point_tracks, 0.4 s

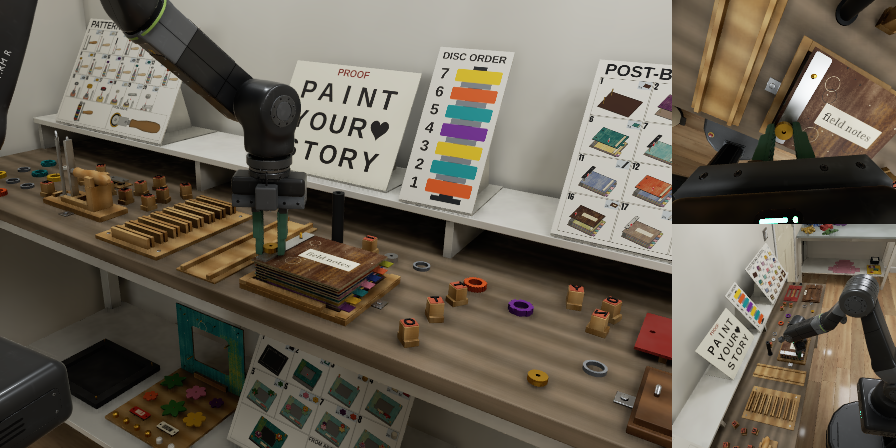R -105 36 975, -3 93 37, 100 4 -3, 24. Base. Camera 462, 2 -93 -37
0: (268.7, 173.6, 0.931)
1: (256.2, 244.5, 0.976)
2: (283.2, 245.7, 0.975)
base: (0.000, 0.000, 0.000)

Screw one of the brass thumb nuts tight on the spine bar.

0: (268.7, 173.5, 0.931)
1: (251.3, 244.0, 0.977)
2: (288.1, 245.9, 0.974)
